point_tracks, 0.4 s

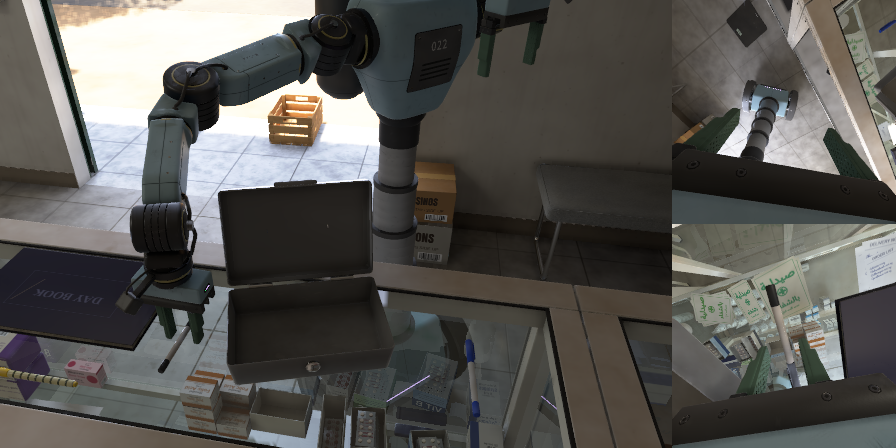R -248 177 892, 0 83 56, -97 -13 20, 38. L 308 -289 980, 0 82 57, -82 32 -47, 110. Camera 1660, 0 -82 -57
0: (170.3, 274.4, 0.824)
1: (199.6, 334.2, 0.886)
2: (166.9, 328.2, 0.898)
10: (519.3, -9.2, 0.912)
11: (481.0, 68.8, 0.950)
12: (530.1, 55.7, 1.011)

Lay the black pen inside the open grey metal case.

0: (170.5, 275.8, 0.825)
1: (199.7, 335.3, 0.888)
2: (167.1, 329.3, 0.899)
